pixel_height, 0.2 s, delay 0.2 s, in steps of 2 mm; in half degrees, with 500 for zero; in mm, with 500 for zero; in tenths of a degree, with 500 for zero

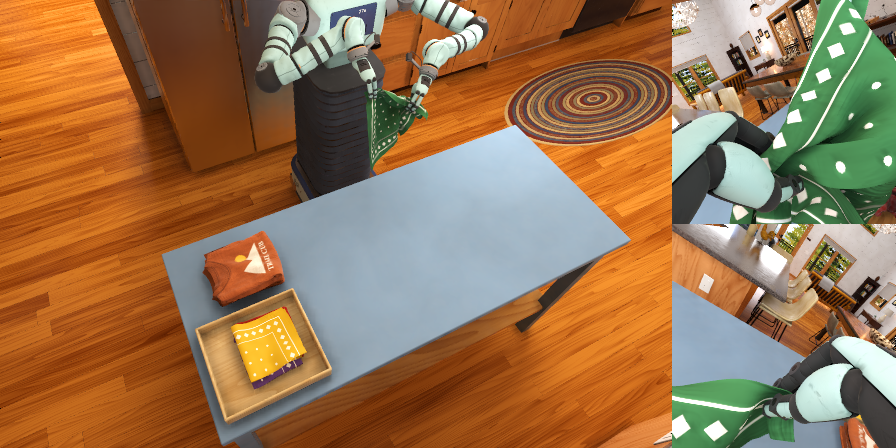R 143 929 1134, 26 96 -14, 21 -19 -96, 0, tips 13 36 105, 17 44 106, 4 39 105. L 282 1040 1211, -42 87 -25, 1 28 96, 0, tips 13 -36 103, 18 -48 105, 3 -47 104. Base. Camera 2098, 2 82 57, 100 -3 0

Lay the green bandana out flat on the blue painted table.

R374091590497510507500t502520492i499484493m500494497 L407109523501486509500t502488495i499511496m500505498 B500500500
